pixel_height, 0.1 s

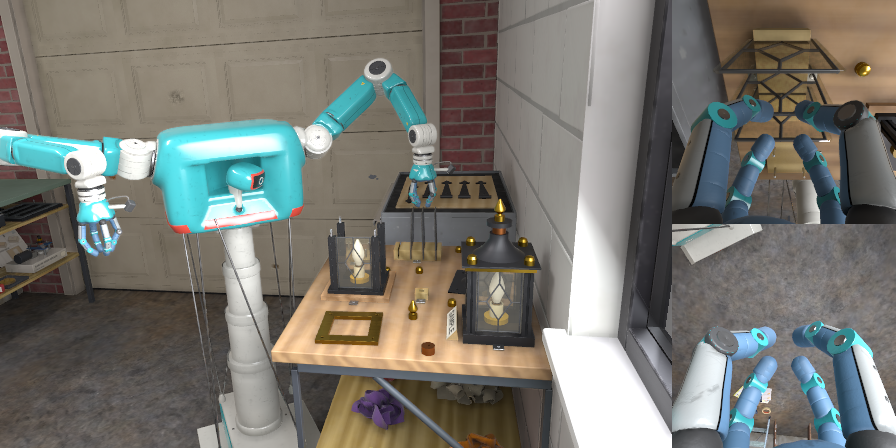R -600 419 1237, 0 100 0, -72 0 -69, 22, tips 0 -18 123, 18 0 124, 0 18 124, -17 0 123. L 252 458 1644, 0 100 1, 54 0 -84, 28, tips 0 21 123, 20 0 123, 0 -20 123, -20 0 123. Base. Camera 645, -2 30 95, 100 6 0

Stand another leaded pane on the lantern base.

R102248226500500500499t500499499i500500500m500500500r500500500 L422203180500500500501t500500500i500500500m500500500r500500500 B500500500
